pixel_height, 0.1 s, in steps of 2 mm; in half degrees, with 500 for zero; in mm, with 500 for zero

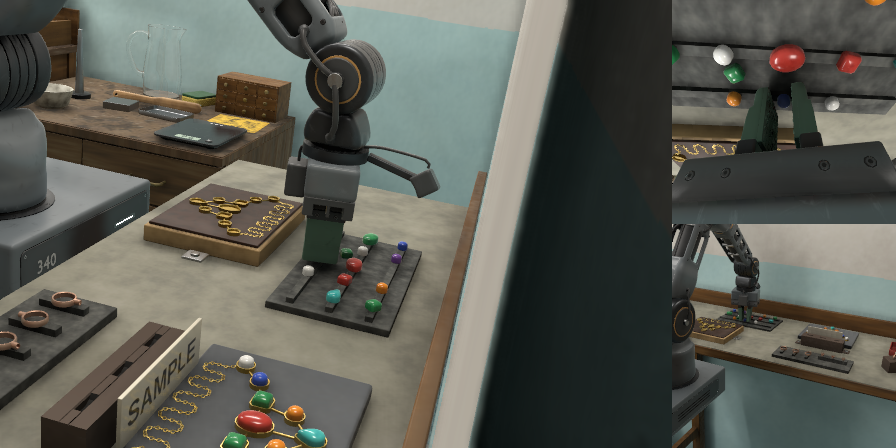R 25 295 737, -1 100 0, -1 0 -100, 17. Camera 1166, 5 34 94, 99 -14 0

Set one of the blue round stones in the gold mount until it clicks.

R320245435500500500483
